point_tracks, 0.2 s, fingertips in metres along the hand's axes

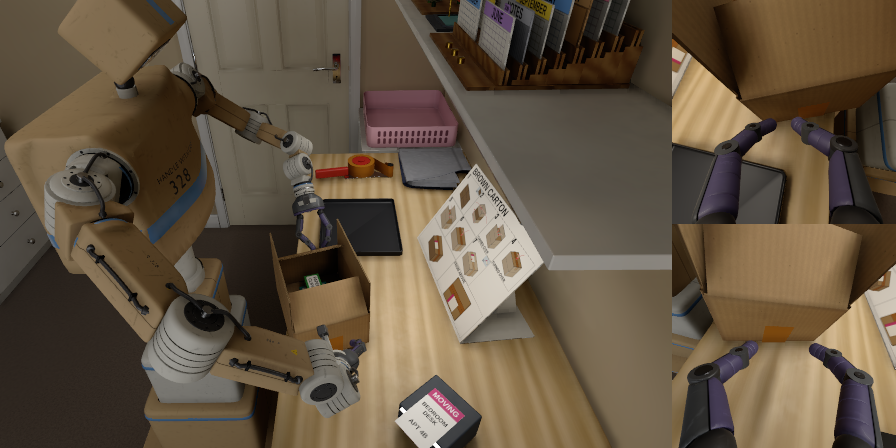R 2 276 943, 2 0 100, 95 -30 -2, 60, tips 0 -39 146, 0 38 146. L -52 59 1227, 25 96 -11, -97 25 -8, 16, tips 0 16 146, 0 -16 147. Base. Camera 872, -2 -80 -60
0: (334.9, 366.3, 0.823)
1: (318.6, 353.3, 0.943)
2: (353.0, 342.7, 0.942)
3 thumb: (0.000, -0.039, 0.146)
4 index: (0.000, 0.038, 0.146)
10: (306.6, 203.5, 1.240)
11: (310.8, 245.1, 1.225)
12: (323.0, 241.9, 1.228)
13 thumb: (0.000, 0.016, 0.146)
14 index: (0.000, -0.016, 0.147)
base: (0.000, 0.000, 0.000)

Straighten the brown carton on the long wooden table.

0: (344.9, 361.0, 0.830)
1: (320.3, 351.7, 0.944)
2: (355.4, 344.5, 0.954)
10: (304.8, 209.0, 1.256)
11: (305.4, 250.1, 1.234)
12: (317.6, 248.1, 1.239)
13 thumb: (0.000, 0.017, 0.147)
